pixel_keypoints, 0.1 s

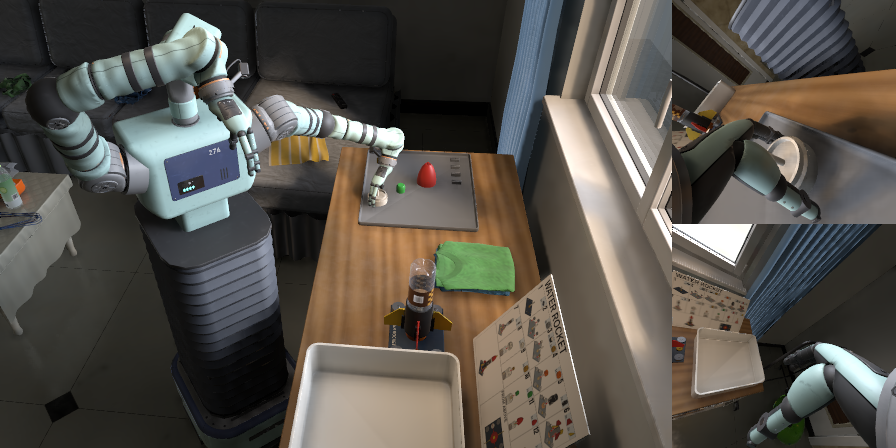R -177 -129 1105, 2 77 63, 54 53 -66, 81, tips 13 -10 103, 18 89 104, 3 90 105. L 145 -98 2038, 2 77 64, 44 -58 69, 81, tips 13 10 103, 18 -87 105, 4 -88 105. Base. Camera 1242, -2 -77 -63

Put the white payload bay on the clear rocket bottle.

R399314500 L541415500544448497535467503t500488501i499512500m500512500 B500500500
